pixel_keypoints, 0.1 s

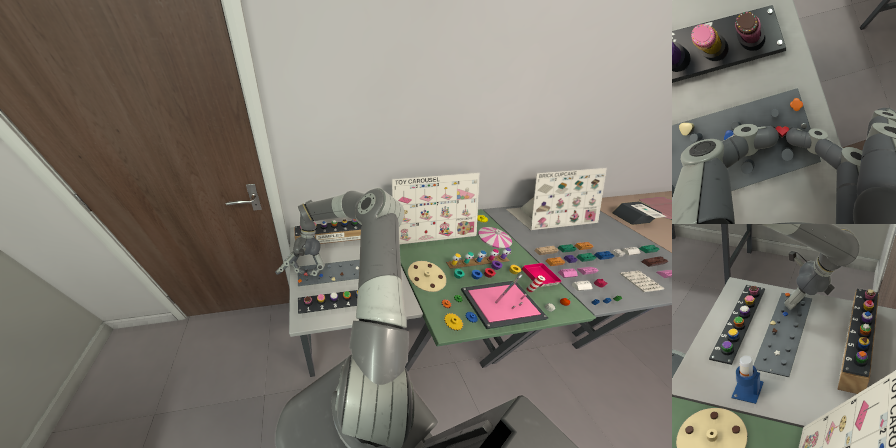R -134 219 988, -9 96 26, -98 -13 15, 9, tips 0 -19 158, 30 116 165, 0 13 161, -30 116 164. Camera 826, 0 -75 -66

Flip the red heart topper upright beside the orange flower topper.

R470535501471573503467573501t500501499i500504497m500498499r500500500
